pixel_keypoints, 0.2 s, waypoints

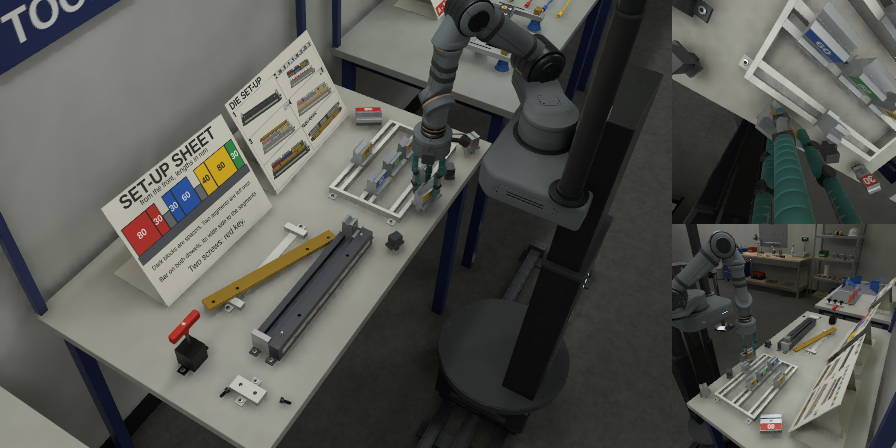R 247 -102 1971, 0 68 74, -73 -50 47, 44. Base. Camera 2295, 0 -68 -73

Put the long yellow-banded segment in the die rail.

R594372480599430481582417479 B500500500
